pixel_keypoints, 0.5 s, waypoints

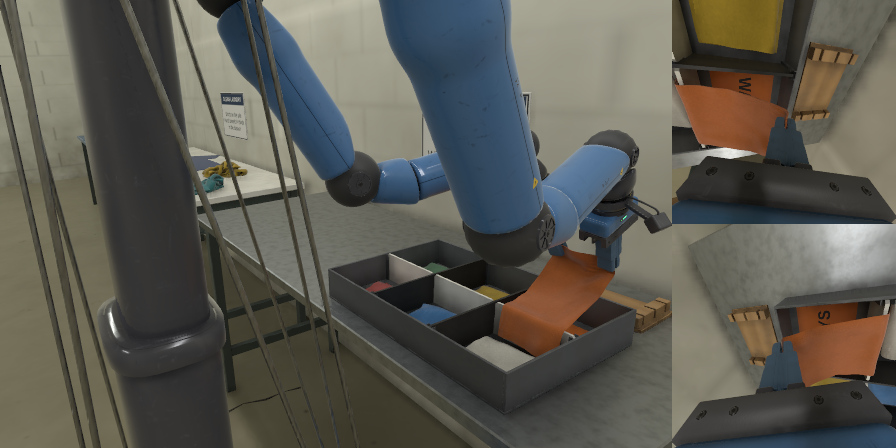R 493 67 882, 29 79 53, -78 52 -35, 3. L 439 47 965, 45 85 26, 78 -52 35, 3. Base. Camera 512, -5 -96 -29

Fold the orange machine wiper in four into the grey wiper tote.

R777499528778574523772581525 L706478524727552521721559523 B500500500
